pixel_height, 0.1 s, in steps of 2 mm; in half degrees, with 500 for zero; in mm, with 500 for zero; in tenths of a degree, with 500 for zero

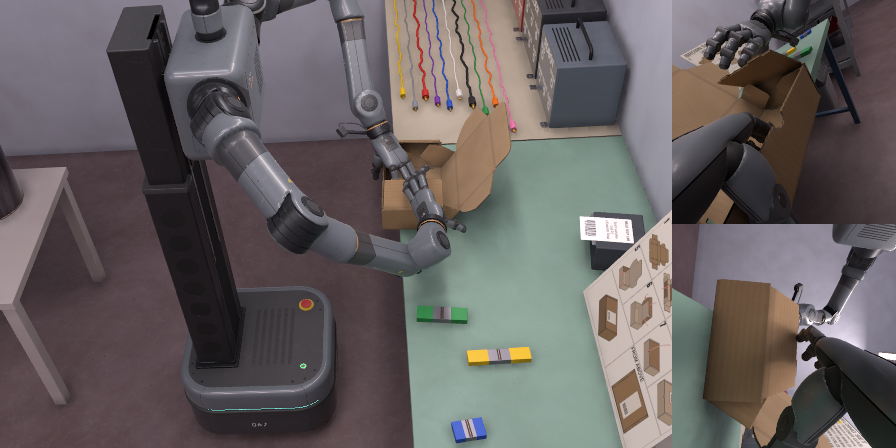R 158 1285 1381, 60 44 67, -58 -35 74, 96, tips 17 -35 108, 33 140 95, 6 129 109, -20 128 106. L 43 1373 1545, 2 99 -14, -58 12 81, 96, tips 17 19 119, 29 -109 122, 6 -112 122, -18 -112 119. Base. Camera 2181, -5 69 72, 100 7 0

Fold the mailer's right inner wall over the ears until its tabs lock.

R446202446499491497500t500500500i499493507m500499501r500500500 L389188399503501505500t500501500i500498498m500515503r500501499 B500500500
